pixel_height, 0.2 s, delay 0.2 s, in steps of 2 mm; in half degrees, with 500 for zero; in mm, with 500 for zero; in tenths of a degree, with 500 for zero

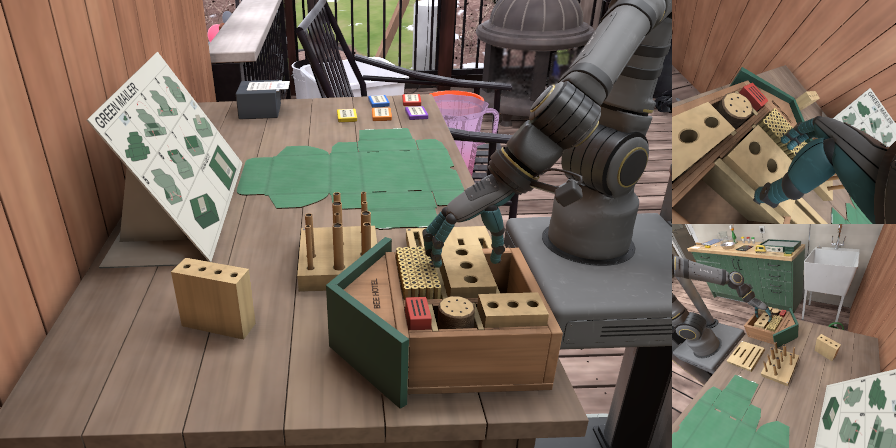R 157 438 682, 1 100 3, -100 1 0, 65, tips 13 1 105, 18 78 105, 3 78 105. Base. Camera 1400, -2 49 87, 100 3 0

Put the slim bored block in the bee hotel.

R449246487502488501493t500504500i500496500m500496500
